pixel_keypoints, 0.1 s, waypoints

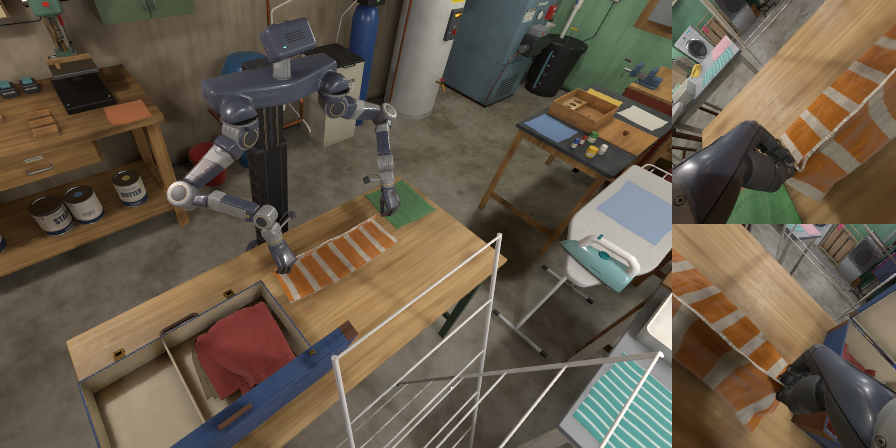R -194 161 1368, -20 57 80, 70 66 -29, 0, tips 12 41 124, 22 49 125, 1 51 126, -13 47 122, -28 49 109. L 212 -49 1610, -17 56 81, -48 -77 42, 0, tips 15 -39 124, 22 -52 126, 5 -49 127, -13 -47 122, -27 -49 109. Base. Camera 1235, 9 -68 -73

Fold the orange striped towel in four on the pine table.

R453540499448562499451567498t509538478i495477489m504487493r500500500l500501500 L556461498546482499548487499t505462478i497523488m500513492r500499500l500499500 B500499500
